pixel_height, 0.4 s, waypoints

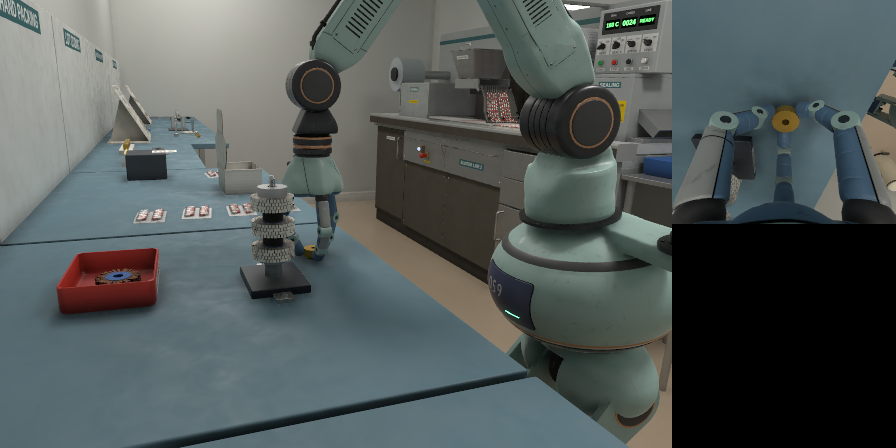R -34 247 785, 0 100 0, 99 0 -12, 29, tips 0 -20 147, 20 12 147, -20 12 147. Base. Camera 264, 0 26 97, 100 -2 0

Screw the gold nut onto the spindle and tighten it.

R312226051500497500482t500513494i484491492m516491492
